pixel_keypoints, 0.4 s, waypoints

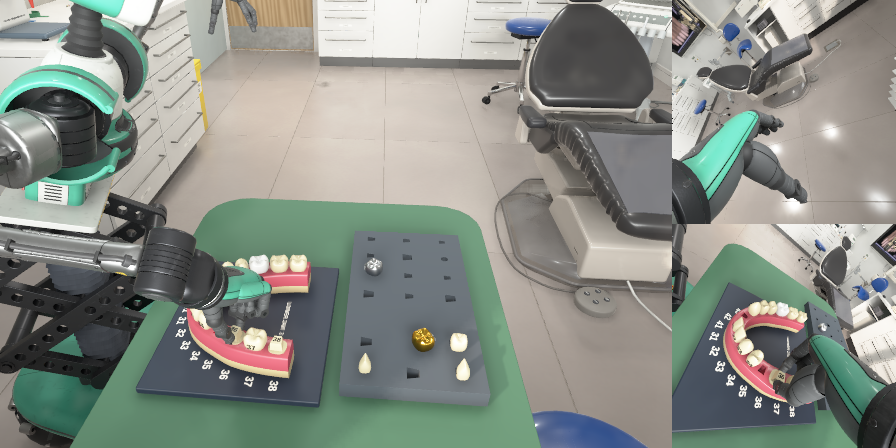R -144 150 708, 1 84 55, 43 -50 75, 4, tips 15 33 124, 16 59 125, 7 45 62, -10 43 55, -22 42 50. L -292 -550 1398, 1 84 55, -97 13 -18, 96, tips 15 12 123, 21 -106 124, 4 -106 125, -13 -107 122, -28 -104 102. Base. Camera 584, -1 -84 -55

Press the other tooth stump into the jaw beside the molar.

R390565511396670512404657507t502516494i503485494m500500500r500499500l500500500 L391142500375210500417206500 B500500500
